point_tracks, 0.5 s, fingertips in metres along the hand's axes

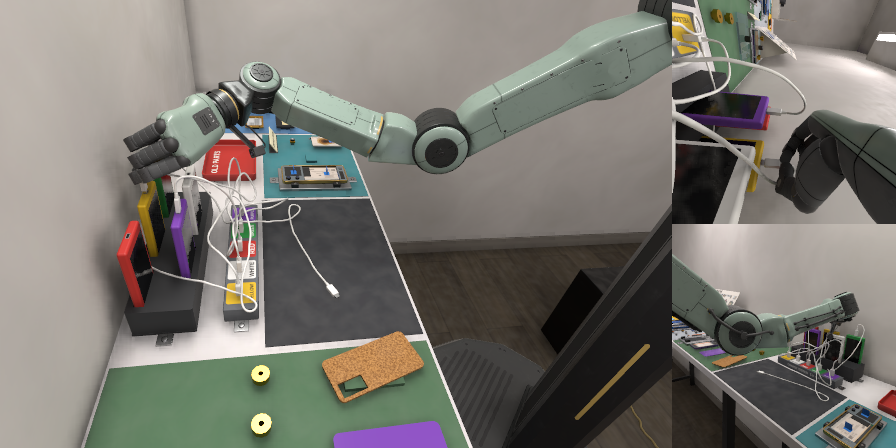R -318 -78 603, -89 45 5, 14 38 -91, 0, tips 20 49 128, 26 60 130, 8 54 76, -14 52 68. Base. Camera 532, 9 -79 -61
0: (198.0, 137.6, 0.598)
1: (132.1, 171.2, 0.612)
2: (127.8, 174.7, 0.594)
3 thumb: (0.020, 0.049, 0.128)
4 index: (0.026, 0.060, 0.130)
5 middle: (0.008, 0.054, 0.076)
6 ring: (-0.014, 0.052, 0.068)
base: (0.000, 0.000, 0.000)

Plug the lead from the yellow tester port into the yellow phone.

0: (199.3, 140.2, 0.600)
1: (133.7, 173.7, 0.615)
2: (129.5, 177.2, 0.597)
3 thumb: (0.024, 0.061, 0.121)
4 index: (0.028, 0.048, 0.122)
